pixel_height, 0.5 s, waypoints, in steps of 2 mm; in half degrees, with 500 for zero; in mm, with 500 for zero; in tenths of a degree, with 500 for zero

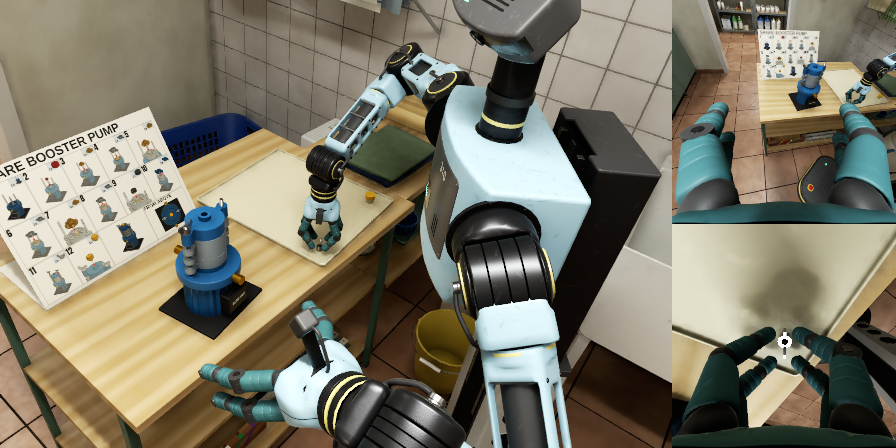R 27 855 1011, 0 100 1, 99 0 -14, 16, tips 19 -16 131, 19 16 131, -19 16 131, -19 -16 131. L -36 487 379, -56 43 71, 76 -8 65, 112, tips 19 66 131, 19 -66 131, -19 -66 131, -19 66 131. Base. Camera 1670, 5 62 78, 100 -8 0

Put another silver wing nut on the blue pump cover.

R319241404500500500499i500500500m500500500r500500500 L268352591500500500500 B501500500
